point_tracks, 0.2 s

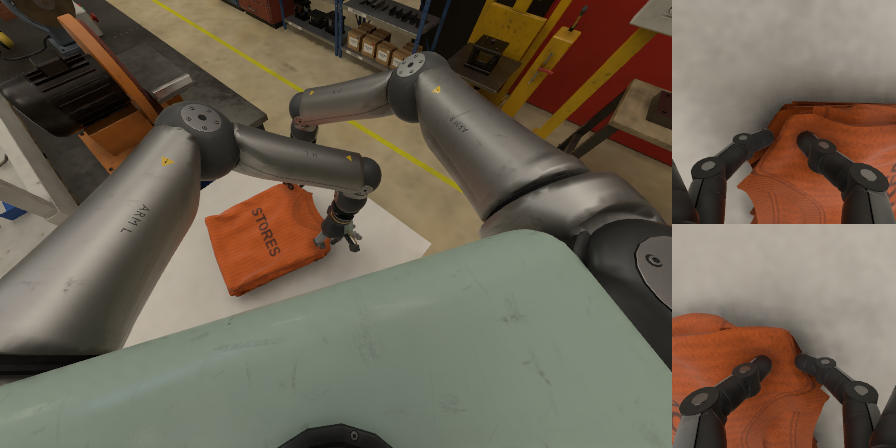R -141 -141 811, -23 53 82, 86 -29 43, 20, tips 0 -20 145, 23 103 129, 0 17 147, -23 103 129. L -22 60 712, -24 53 81, -86 27 -44, 20, tips 0 21 145, 23 -102 129, 0 -17 147, -23 -103 129. Base. Camera 739, 0 -44 -90
0: (299.5, 158.9, 0.713)
1: (291.0, 185.3, 0.803)
2: (301.2, 183.0, 0.820)
3: (0.000, -0.020, 0.145)
4: (0.023, 0.103, 0.129)
5: (0.000, 0.017, 0.147)
6: (-0.023, 0.103, 0.129)
10: (337.5, 221.5, 0.614)
11: (322.4, 243.9, 0.703)
12: (333.3, 240.0, 0.720)
13: (0.000, 0.021, 0.145)
14: (0.023, -0.102, 0.129)
15: (0.000, -0.017, 0.147)
16: (-0.023, -0.103, 0.129)
base: (0.000, 0.000, 0.000)

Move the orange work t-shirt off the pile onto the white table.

0: (298.9, 159.5, 0.713)
1: (291.5, 185.6, 0.805)
2: (299.6, 183.7, 0.818)
3: (0.000, -0.015, 0.145)
4: (0.023, 0.102, 0.129)
5: (0.000, 0.012, 0.147)
6: (-0.023, 0.102, 0.129)
10: (336.4, 222.1, 0.615)
11: (323.0, 243.8, 0.706)
12: (331.3, 240.9, 0.719)
13: (0.000, 0.016, 0.145)
15: (0.000, -0.011, 0.147)
